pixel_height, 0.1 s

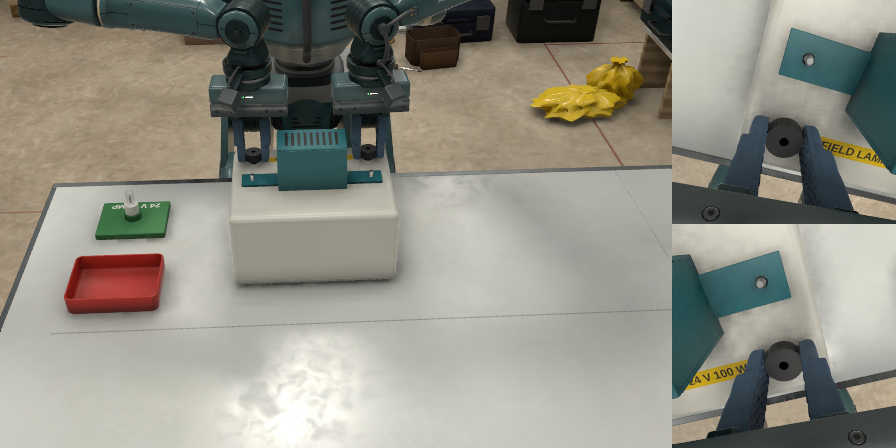R -125 649 1071, 0 100 0, -100 0 -1, 25. L 51 649 1081, 0 100 -1, -99 0 -11, 25. Base. Camera 790, 0 59 81, 100 0 0

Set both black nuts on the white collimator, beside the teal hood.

R252152140500500500515 L367149140500500500515 B500500500
